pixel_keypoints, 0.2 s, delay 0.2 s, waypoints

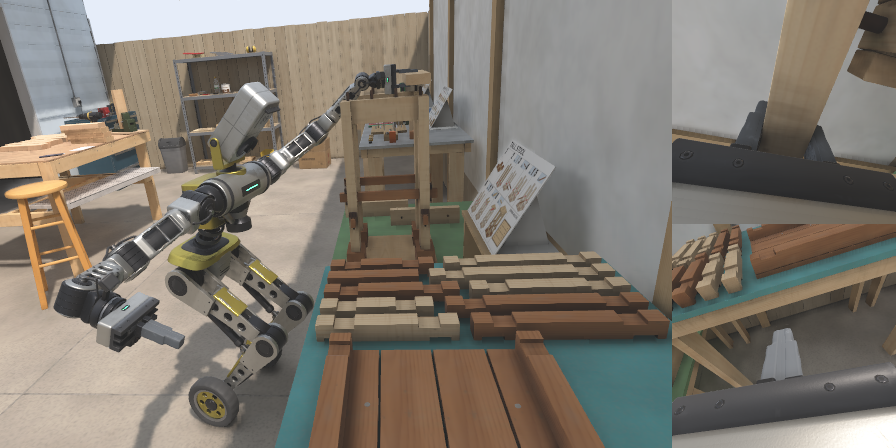R -290 211 797, 93 35 -10, -23 34 -91, 0. L 312 -580 1735, 99 -4 -12, 8 93 35, 38. Base. Camera 855, -8 -93 -35

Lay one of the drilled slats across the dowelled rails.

R283635500 L550283499580289498580271500 B500500500
